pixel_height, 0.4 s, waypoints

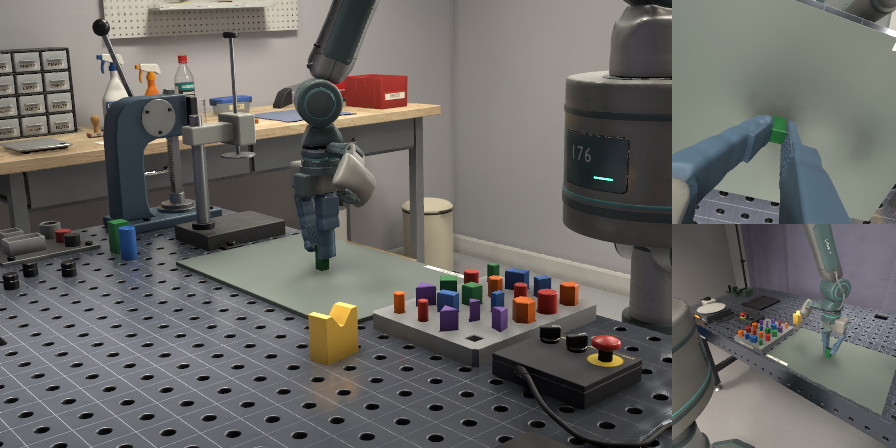R -33 381 1389, 0 100 0, 61 -1 -79, 15. Base. Camera 425, -1 24 97, 100 4 0

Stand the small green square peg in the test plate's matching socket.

R323226084500499500485 B500500500
